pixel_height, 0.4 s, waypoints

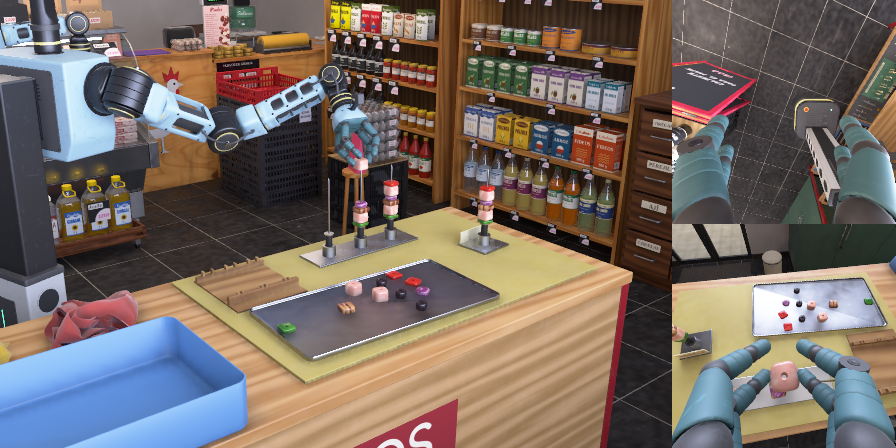R 64 491 1828, 32 73 -60, -87 -1 -48, 25, tips 19 -21 131, 19 21 131, -19 22 131, -19 -22 131. L -755 448 2341, 0 100 0, 84 0 -55, 112, tips 19 66 131, 19 -66 131, -19 -66 131, -19 66 131. Base. Camera 751, 0 34 94, 100 0 0

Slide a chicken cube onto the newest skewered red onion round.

R364153259501500500501t500500500i500500500m500495498r500504499 L084097302
